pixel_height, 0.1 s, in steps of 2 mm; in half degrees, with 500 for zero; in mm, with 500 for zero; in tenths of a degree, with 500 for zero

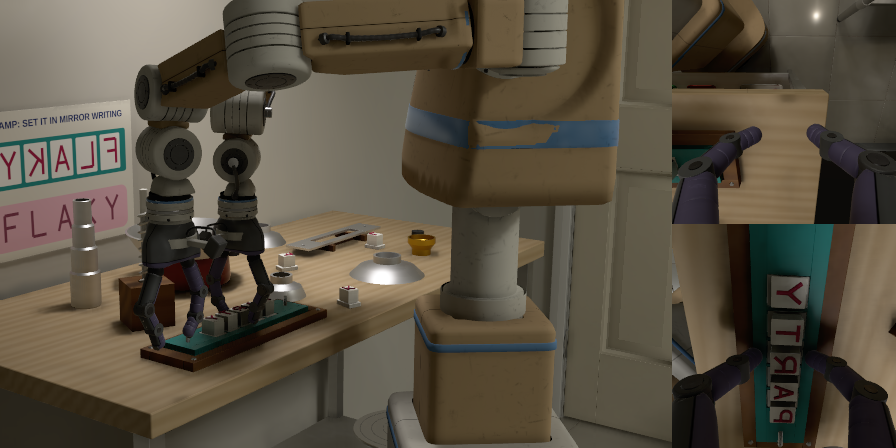R -146 458 1501, 0 100 0, -82 0 57, 39, tips 0 -28 146, 0 27 147. L -206 413 1258, 0 100 0, -54 0 -84, 41, tips 0 29 146, 0 -28 146. Base. Camera 1280, 0 21 98, 100 -1 0

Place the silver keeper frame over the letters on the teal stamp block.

R239296421500503500536t500482500i500519500 L173331433500500500501t500500500i500500500 B500500500
